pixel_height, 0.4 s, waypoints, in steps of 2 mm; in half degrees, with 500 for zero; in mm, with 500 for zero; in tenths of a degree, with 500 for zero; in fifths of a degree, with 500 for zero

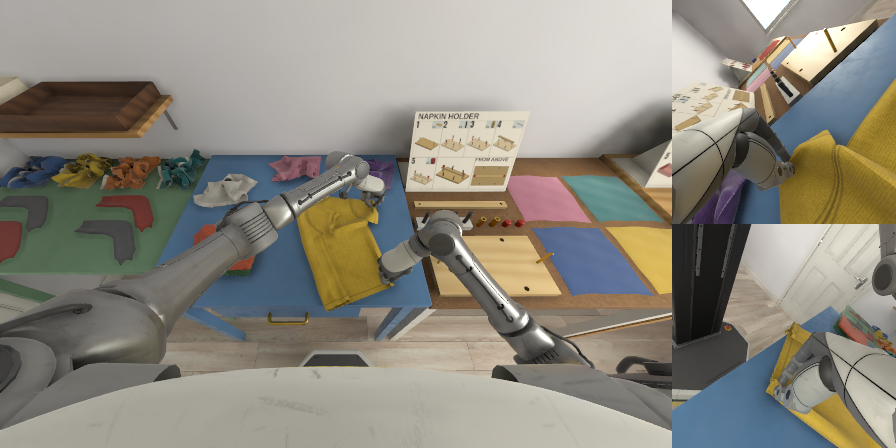R 161 648 258, 0 100 0, -95 0 -31, 0, tips 18 44 132, 18 60 134, 7 48 68, -11 46 60. L 137 645 556, 8 99 12, -100 8 0, 0, tips 17 -42 133, 18 -58 134, 7 -49 67, -11 -47 60. Base. Head 0 54. Camera 1450, 0 81 58, 100 0 0

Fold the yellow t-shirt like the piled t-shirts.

R389280401500501500500t501511496i502489496m500500500r500499501 L371202402502495498500t501487495i502511496m500501500r500500500 B500500500
